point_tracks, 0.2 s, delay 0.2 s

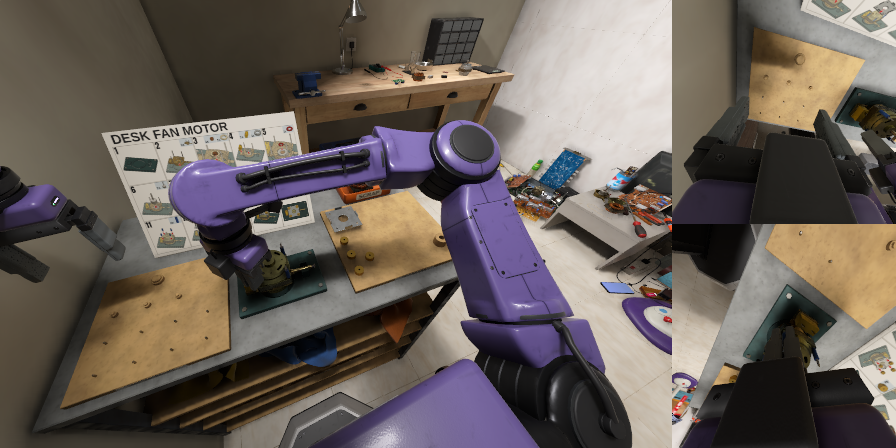R -161 107 433, 0 69 72, -90 -31 30, 7. L -415 58 360, 0 70 72, 92 -28 27, 94. Base. Head -23 46. Camera 477, 0 -70 -72
0: (231.0, 238.6, 0.346)
1: (257.3, 281.4, 0.429)
2: (246.4, 276.0, 0.437)
10: (-4.8, 202.3, 0.274)
11: (118.6, 248.2, 0.375)
12: (30.9, 271.2, 0.344)
base: (0.000, 0.000, 0.000)
head: (-0.401, 0.801)

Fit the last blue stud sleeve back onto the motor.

0: (232.2, 240.9, 0.350)
1: (256.6, 282.1, 0.434)
2: (248.5, 278.1, 0.440)
10: (-4.5, 202.4, 0.274)
11: (118.7, 248.2, 0.375)
12: (31.1, 271.3, 0.345)
